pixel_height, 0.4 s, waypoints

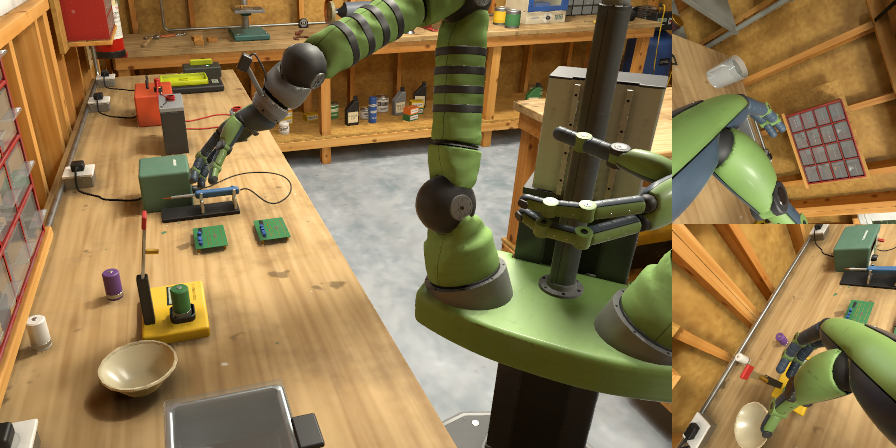R -223 383 938, -43 63 -65, -56 38 73, 58, tips 15 5 146, 23 77 144, 6 78 144. L 220 228 576, -88 -6 47, 47 -27 84, 118, tips 15 27 141, 23 -110 144, 6 -110 144. Camera 680, 0 45 89, 100 1 0

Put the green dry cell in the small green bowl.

R203233201562493501501t500499500i500499500m500499500 L548169452
